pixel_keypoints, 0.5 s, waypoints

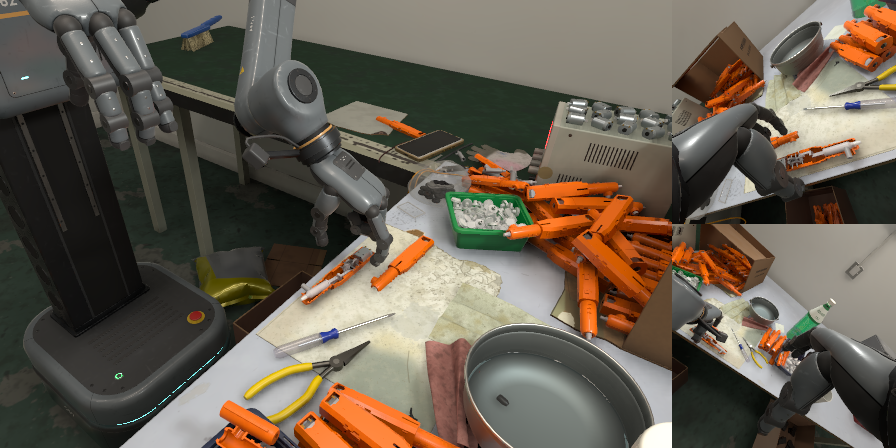R -204 -108 417, -2 82 57, 82 35 -46, 96, tips 17 -13 122, 29 106 124, 6 107 125, -18 107 121. L 22 32 641, -3 81 59, -92 -25 30, 46, tips 17 -2 122, 27 -86 121, 6 -44 75, -13 -40 66. Camera 1192, 2 -82 -57

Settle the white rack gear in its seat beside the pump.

R238118500 L511417513503528496525534509t500476485i498522488m500500500r500500500
